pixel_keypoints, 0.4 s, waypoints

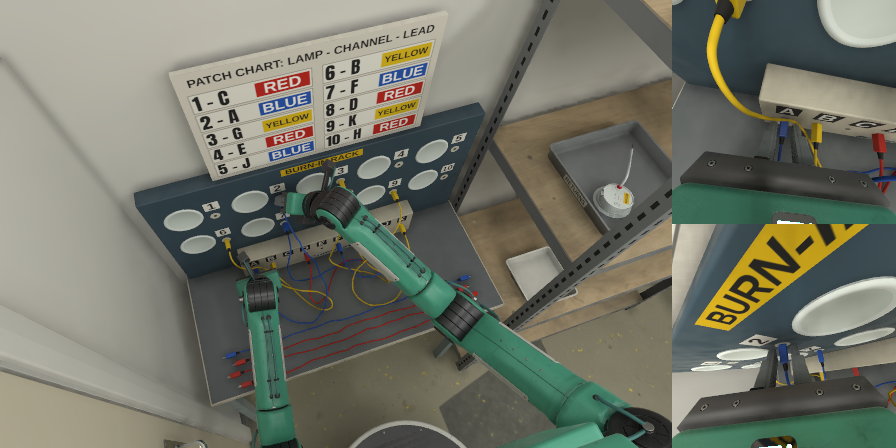R -126 -54 1098, -63 -10 77, 77 4 63, 20. L -222 142 1274, -21 -15 97, 95 -28 16, 20. Base. Camera 2031, 1 -48 -88

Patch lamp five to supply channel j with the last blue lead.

R501527452465515461478517460 L434657401436628411421637409 B500500500
